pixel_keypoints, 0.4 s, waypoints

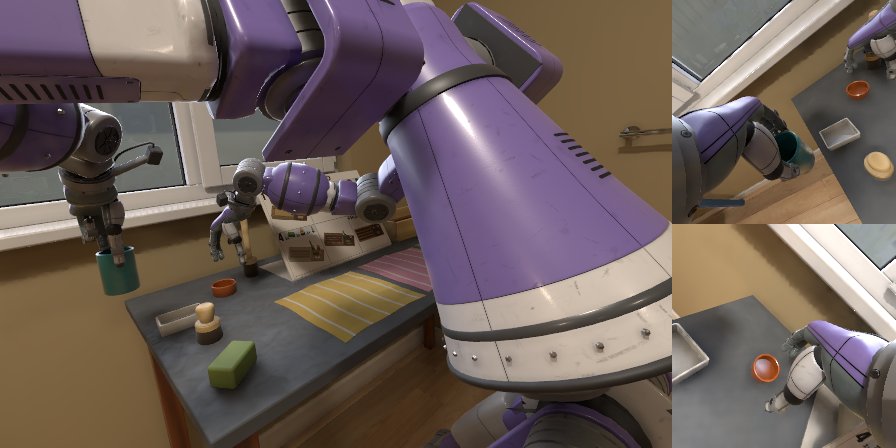R -266 84 816, 10 97 21, -82 -4 58, 80, tips 15 0 124, 24 94 125, 6 94 125, -10 40 66. L -377 53 555, 8 97 21, 66 11 -74, 47, tips 16 -13 124, 24 -75 126, 6 -75 124, -10 -43 56. Base. Camera 329, -8 -97 -21

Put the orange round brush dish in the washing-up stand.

R378501524397571528375564520t500499500i500499501m500499501r500500500 L264440501282548509278541491t499484498i499509498m500506498r500500500 B500499500
